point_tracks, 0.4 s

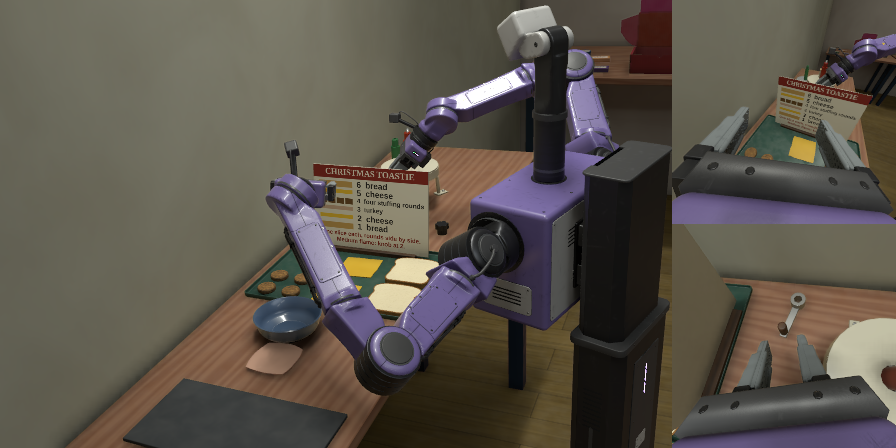R 135 -114 1986, -59 71 39, 9 -42 90, 37. L -60 -76 1601, 9 -16 98, 99 7 -8, 94. Base. Camera 844, -9 -91 -41
0: (418.1, 142.5, 1.939)
1: (387.7, 182.1, 1.960)
2: (388.5, 173.8, 2.011)
10: (297.8, 193.0, 1.483)
11: (333.5, 188.0, 1.597)
12: (278.3, 184.1, 1.606)
base: (0.000, 0.000, 0.000)

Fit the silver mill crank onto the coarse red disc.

0: (402.9, 171.0, 1.948)
1: (371.7, 207.6, 1.984)
2: (377.1, 198.8, 2.033)
10: (297.7, 193.1, 1.483)
11: (333.5, 188.0, 1.597)
12: (278.3, 184.1, 1.606)
